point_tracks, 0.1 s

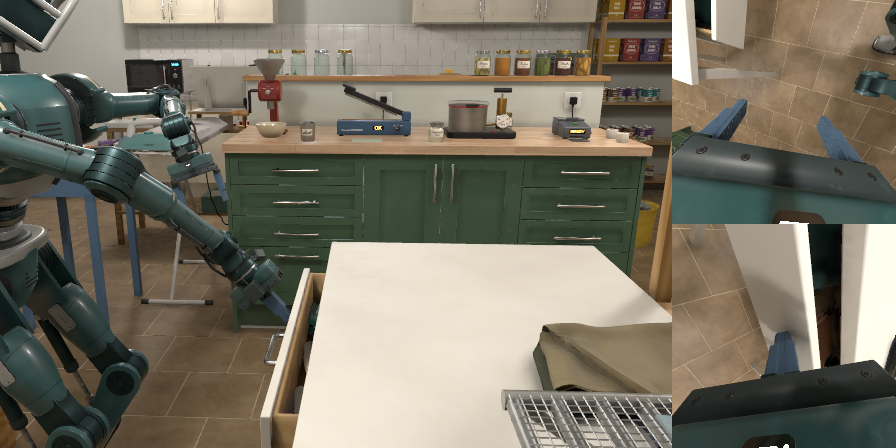R -108 202 1344, 66 73 18, 75 -63 -22, 0. L -341 -55 1597, 33 93 16, -94 31 15, 99. Base. Camera 1312, 0 -96 -28
0: (248.2, 276.0, 1.322)
1: (282.4, 317.7, 1.346)
2: (289.1, 312.3, 1.341)
10: (187.5, 158.4, 1.578)
11: (183.8, 209.1, 1.606)
12: (225.2, 194.9, 1.589)
base: (0.000, 0.000, 0.000)

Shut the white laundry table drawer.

0: (255.4, 276.2, 1.323)
1: (289.7, 317.7, 1.346)
2: (296.4, 312.3, 1.342)
10: (187.6, 158.5, 1.579)
11: (183.9, 209.2, 1.606)
12: (225.3, 194.9, 1.589)
